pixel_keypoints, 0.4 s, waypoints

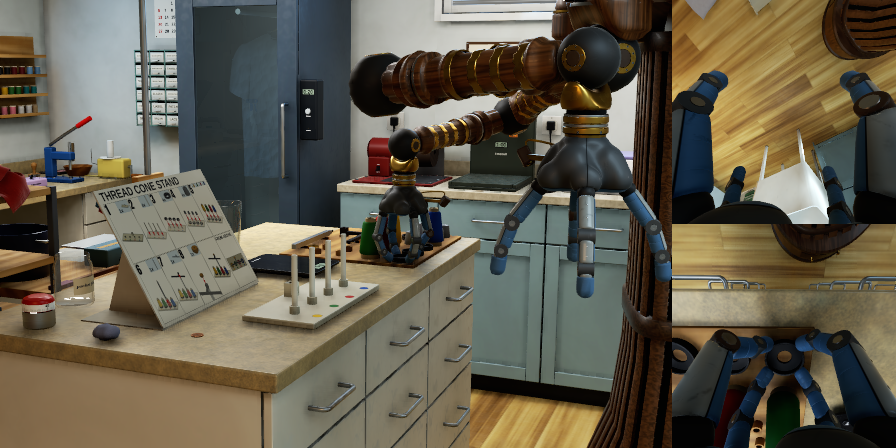R 173 77 2425, 0 99 17, -93 7 -37, 52, tips 0 -34 178, 36 0 178, 0 37 178, -36 0 178. L 335 58 1294, 0 99 17, 18 -17 97, 195, tips 0 110 179, 110 0 179, 0 -110 179, -110 0 179. Base. Camera 1376, 0 -99 -17

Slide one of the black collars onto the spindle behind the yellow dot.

R566471500575537499556541501t500512494i483500492m500482492r518500492 L744433500 B500500500
